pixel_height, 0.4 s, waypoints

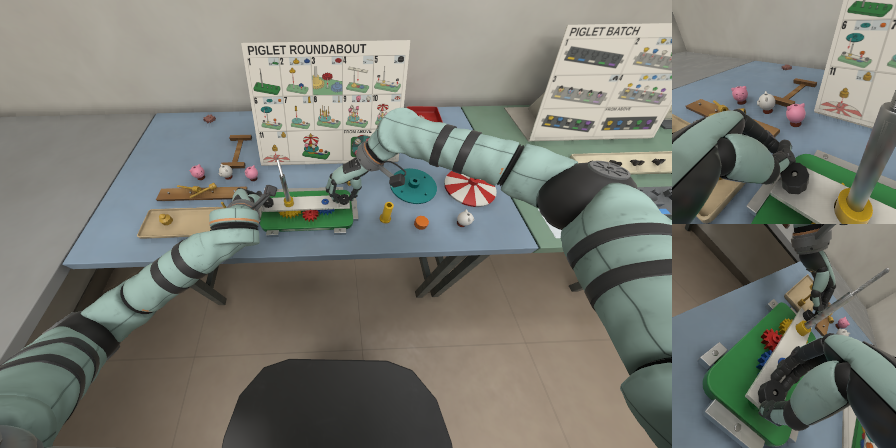R 19 463 378, 0 100 0, -100 0 -2, 20, tips 13 22 104, 20 55 105, 5 54 105. L -177 467 373, 39 74 55, 82 0 -58, 0, tips 23 -56 91, 14 -48 104, 5 -38 54. Base. Head 1 46. Camera 518, 0 84 54, 100 0 0

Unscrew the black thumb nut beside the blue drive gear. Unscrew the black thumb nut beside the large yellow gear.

R343197055500500500485t501515496i499494498m500496499 L266201051500497500509t490532514i499492502m500501507 B500500500
